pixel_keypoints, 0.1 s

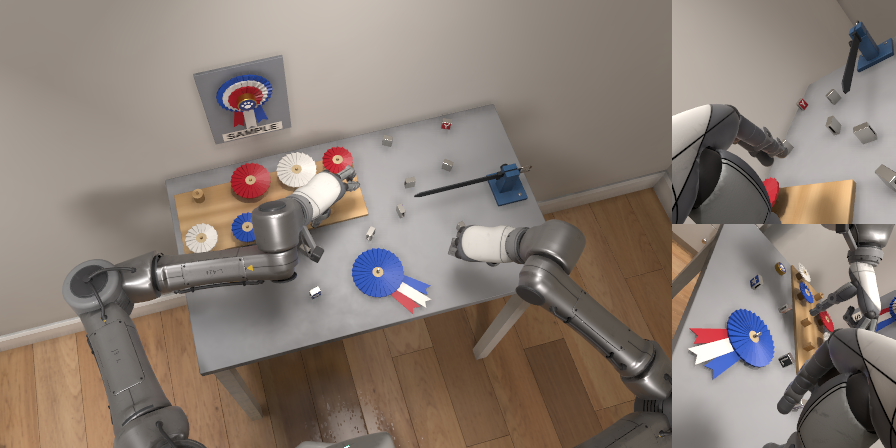R 265 58 1311, 2 10 99, -99 -16 4, 16, tips 15 28 134, 16 74 136, 7 47 80, -11 44 71. L -2 -43 1378, 13 14 98, -63 78 -3, 101, tips 9 8 134, 26 -109 136, 6 -110 135, -10 -43 71. Base. Camera 1328, -1 -42 -91

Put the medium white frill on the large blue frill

R643537500t500500500i500500500m500500500r500500500 L477416515465477508501406517t500500500i500498500m500500500r500500500 B500500500
